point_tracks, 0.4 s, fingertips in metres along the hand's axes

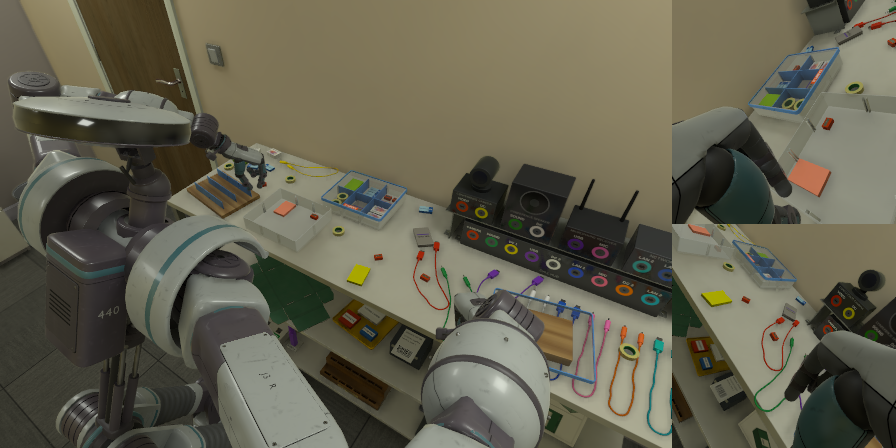R 276 251 887, 6 76 65, 9 -65 75, 46, tips 21 13 153, 21 103 154, 8 55 93. L -284 -138 1422, 5 76 65, -94 26 -24, 3, tips 22 -41 153, 24 -74 155, 8 -54 92. Base. Camera 943, -5 -76 -65
0: (470.6, 303.9, 0.808)
1: (464.0, 352.0, 0.862)
2: (459.8, 325.8, 0.911)
3 thumb: (0.021, 0.013, 0.153)
4 index: (0.021, 0.103, 0.154)
5 middle: (0.008, 0.055, 0.093)
10: (247.1, 153.4, 1.344)
11: (250.3, 184.2, 1.419)
12: (256.8, 182.6, 1.425)
13 thumb: (0.022, -0.041, 0.153)
14 index: (0.024, -0.074, 0.155)
15 middle: (0.008, -0.054, 0.092)
base: (0.000, 0.000, 0.000)

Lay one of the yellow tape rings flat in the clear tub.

0: (469.9, 303.7, 0.809)
1: (463.4, 351.9, 0.862)
2: (459.3, 325.8, 0.911)
3 thumb: (0.021, 0.012, 0.153)
5 middle: (0.009, 0.055, 0.093)
10: (221.0, 151.6, 1.354)
11: (225.7, 182.3, 1.429)
12: (231.8, 180.5, 1.436)
13 thumb: (0.022, -0.042, 0.152)
14 index: (0.024, -0.075, 0.155)
15 middle: (0.008, -0.054, 0.093)
